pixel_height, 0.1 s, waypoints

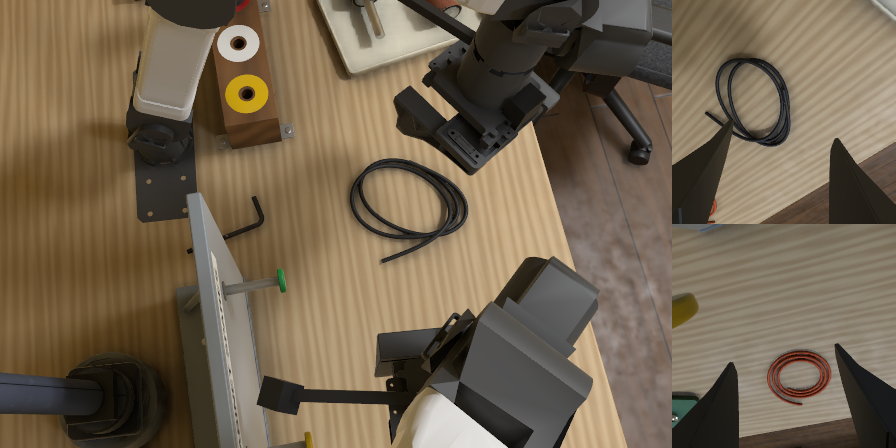R 49 649 30, -1 100 -2, -10 2 99, 75. L 100 676 342, -11 99 -10, 73 15 67, 75. Camera 803, 1 95 30, 100 -1 0

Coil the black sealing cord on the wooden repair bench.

done
